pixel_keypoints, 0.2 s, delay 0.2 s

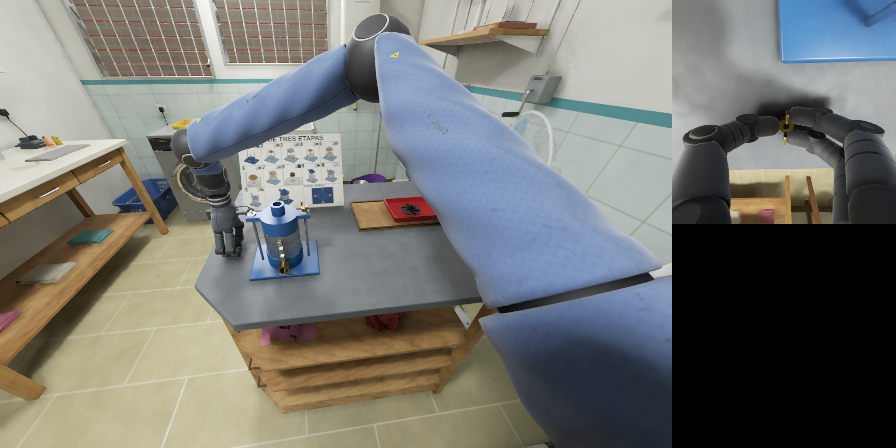R -332 83 748, -1 81 59, 4 59 -81, 8, tips 0 -16 158, 15 14 160, -15 13 160. Base. Head -12 36. Camera 508, 0 -81 -59

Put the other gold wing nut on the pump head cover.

R387477470399521468397527478t500502499i500498499m500497499 B500500500 E500500
